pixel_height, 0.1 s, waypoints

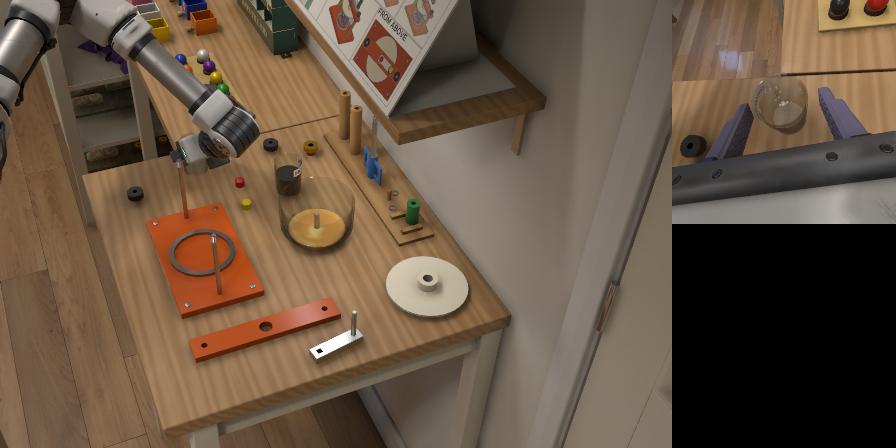R -250 975 1286, -43 64 64, 83 -1 56, 72. Base. Camera 1028, 1 67 74, 100 -2 0

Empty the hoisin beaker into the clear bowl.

R199146076500501499500 B500500500
